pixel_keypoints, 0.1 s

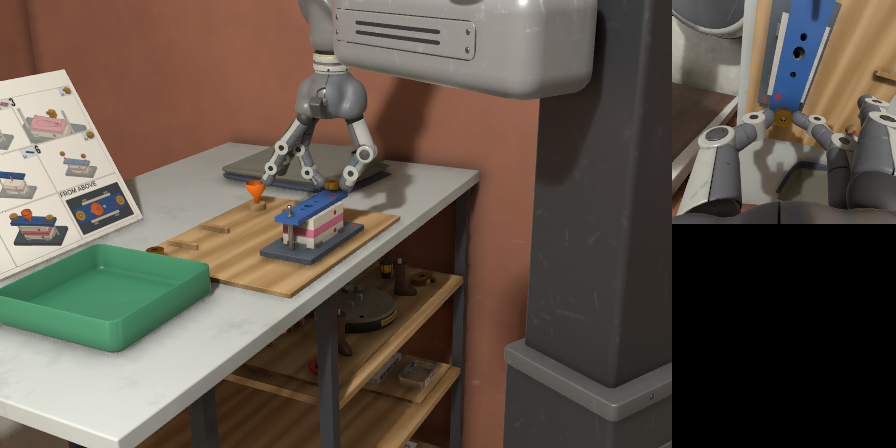R -6 -78 1325, 0 94 35, -95 -10 28, 22, tips 0 -25 176, 30 103 173, 0 21 178, -30 103 173. Base. Camera 470, -3 -94 -33

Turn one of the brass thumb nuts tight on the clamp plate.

R494322499501431498489426503t500509497i500498501m500487495r500496502 B500500500
